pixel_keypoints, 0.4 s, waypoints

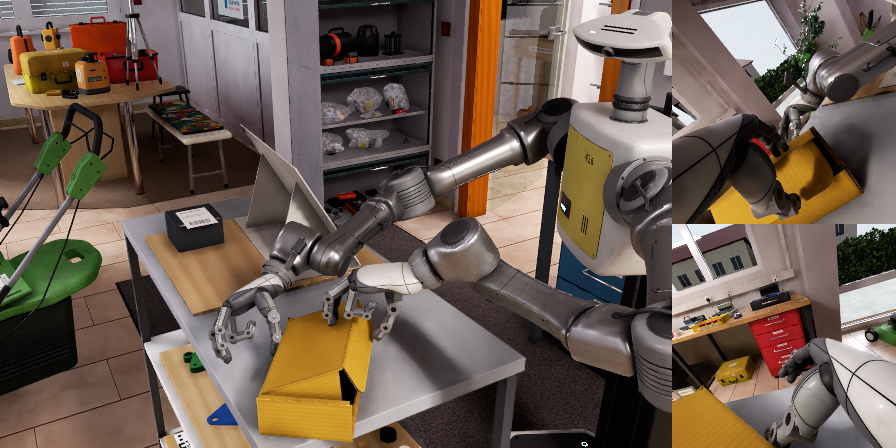R -152 221 1118, 13 88 -45, -99 8 -13, 66, tips 11 6 134, 25 88 136, 7 88 135, -11 43 72. L 36 168 1082, -31 86 41, 94 33 2, 62, tips 12 -13 134, 26 -91 135, 7 -92 135, -11 -43 69. Base. Camera 692, -2 -92 -39

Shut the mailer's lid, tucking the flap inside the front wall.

R408590500436683499389689500t501505500i500500500m500500500r500500500 L541561503542660502498640504t499503500i499501500m500506502r500500502 B499501499
